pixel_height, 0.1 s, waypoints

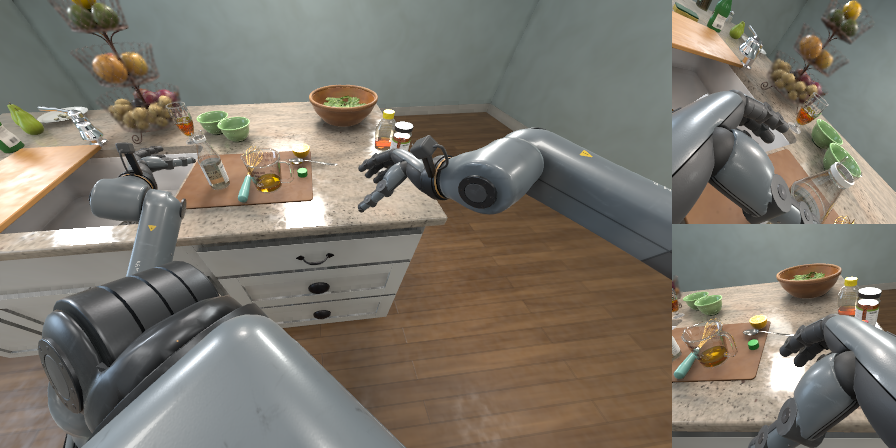R 61 279 362, -69 71 16, 14 -8 99, 88, tips 17 -6 124, 28 99 125, 6 99 125, -17 99 121. L -428 312 529, 34 27 90, 94 -1 -35, 88, tips 17 6 123, 28 -99 125, 6 -99 125, -17 -99 121. Camera 476, 0 73 68, 100 0 0

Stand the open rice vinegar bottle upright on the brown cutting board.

R366185197500500500499t500500500i500500500m500500500r500500500 L167156170500501501499t500500500i500501500m500500500r500500500
